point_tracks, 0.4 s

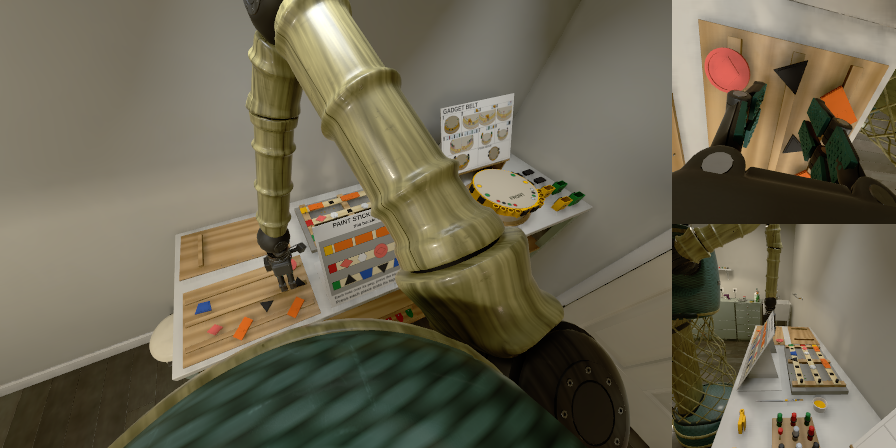R -168 184 824, 0 65 76, 30 73 -62, 52. Base. Head -27 50. Camera 818, 0 -65 -76
0: (279.8, 258.2, 0.732)
1: (284.0, 268.3, 0.846)
2: (287.6, 286.5, 0.802)
base: (0.000, 0.000, 0.000)
head: (-0.470, 0.868)

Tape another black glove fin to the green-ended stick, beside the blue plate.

0: (287.2, 260.8, 0.764)
1: (290.4, 270.1, 0.878)
2: (294.1, 287.8, 0.833)
